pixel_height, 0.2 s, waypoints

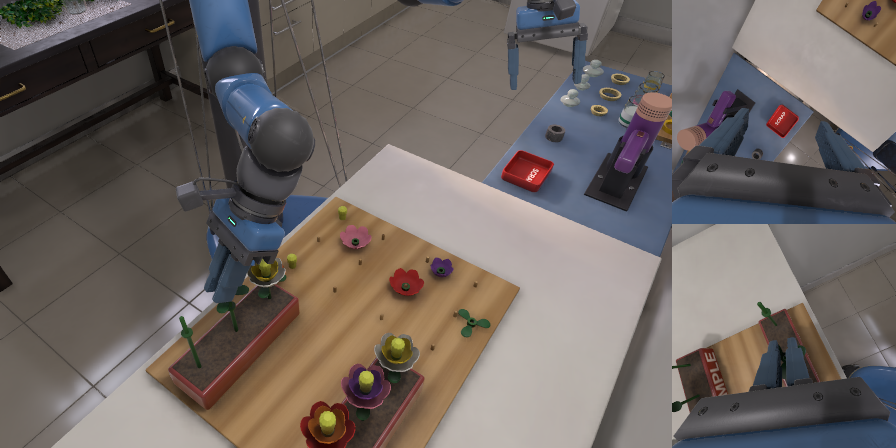R -155 548 423, -41 85 -34, -63 1 78, 13. L 374 458 825, 18 95 -25, -96 23 19, 94. Base. Camera 711, 0 71 71, 100 0 0

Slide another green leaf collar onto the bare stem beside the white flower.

R222293150500500500497 L544077253 B500500500
